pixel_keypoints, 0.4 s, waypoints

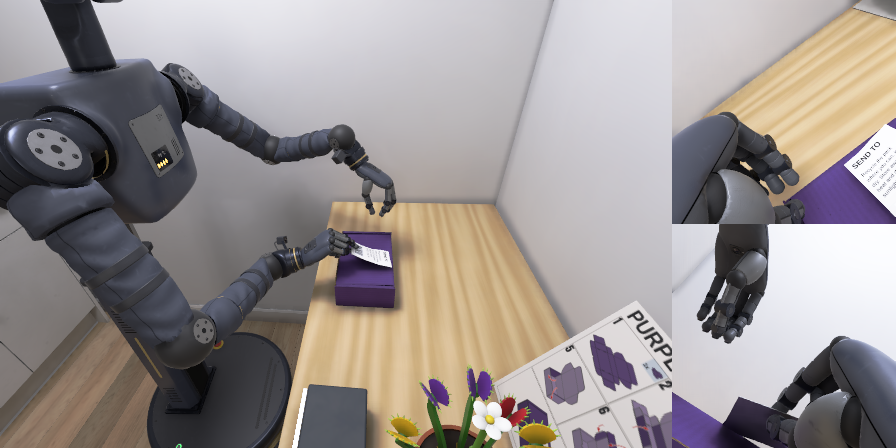R 46 65 852, 91 23 34, 38 -79 -48, 0, tips 15 41 124, 17 53 125, 6 45 65, -10 41 58, -22 41 52. L 116 -37 898, 2 91 42, -96 -10 26, 12, tips 15 -34 124, 21 -60 125, 4 -61 125, -12 -61 121, -28 -63 109. Base. Camera 660, -4 -82 -57

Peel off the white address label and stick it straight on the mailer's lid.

R473521506512544510516532506t501504498i501495498m500500500r500500500l501500500 L541417500t500500500i500500500m500500500r500500500l500500500 B500500500
